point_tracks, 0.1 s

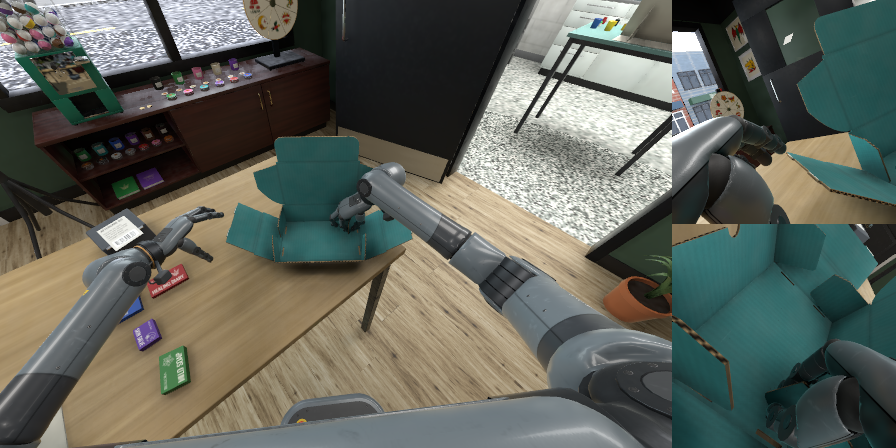R 57 6 794, 16 52 84, -99 6 14, 20, tips 27 50 119, 25 68 127, 6 106 124, -15 74 121. L -331 33 667, 40 19 90, -10 98 -16, 96, tips 17 13 122, 29 -106 123, 6 -107 124, -18 -107 121. Base. Head -6 50. Camera 641, 0 -64 -77
0: (348.7, 203.0, 0.693)
1: (359.1, 224.6, 0.791)
2: (346.6, 225.4, 0.797)
3: (0.027, 0.050, 0.119)
4: (0.025, 0.068, 0.127)
5: (0.006, 0.106, 0.124)
6: (-0.015, 0.074, 0.121)
10: (166.2, 227.5, 0.559)
11: (207.6, 256.9, 0.657)
12: (215.2, 214.0, 0.676)
13: (0.017, 0.013, 0.122)
14: (0.029, -0.106, 0.123)
15: (0.006, -0.107, 0.124)
16: (-0.018, -0.107, 0.121)
base: (0.000, 0.000, 0.000)
head: (-0.098, 0.880)

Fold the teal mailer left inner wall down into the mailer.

0: (348.1, 204.9, 0.701)
1: (356.9, 226.4, 0.799)
2: (349.6, 227.0, 0.803)
3: (0.029, 0.060, 0.114)
4: (0.025, 0.063, 0.126)
5: (0.006, 0.107, 0.124)
10: (166.8, 227.2, 0.561)
11: (207.8, 256.6, 0.659)
12: (215.5, 213.9, 0.678)
